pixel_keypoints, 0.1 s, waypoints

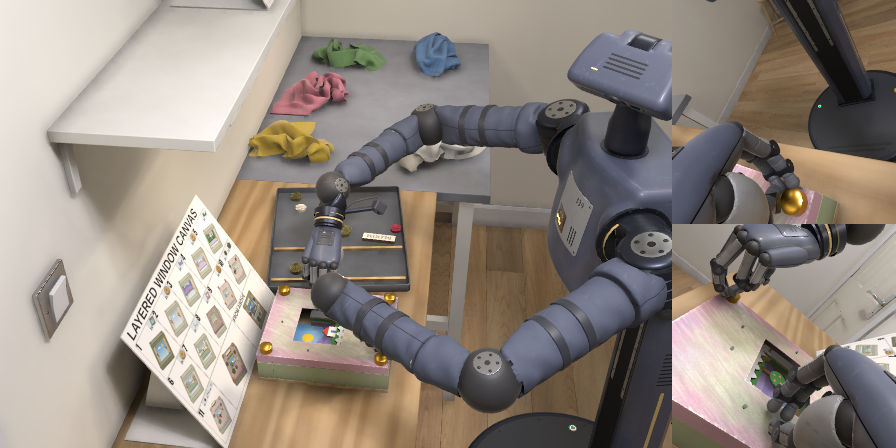R -14 145 1644, -4 94 35, -14 34 -93, 2, tips 14 39 124, 24 56 125, 6 56 126, -10 40 66, -21 39 60. L 90 245 1503, 2 81 59, -81 36 -47, 0, tips 4 -53 115, 23 -55 123, 7 -58 123, -10 -43 56, -22 -42 51. Base. Camera 1165, -2 -81 -59

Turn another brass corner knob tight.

R493531506494603512491617501t499481503i500500500m500500500r500500500l500500500 L545622500538698499549690500t513494500i498510497m498511496r500501500l500500500 B500500500
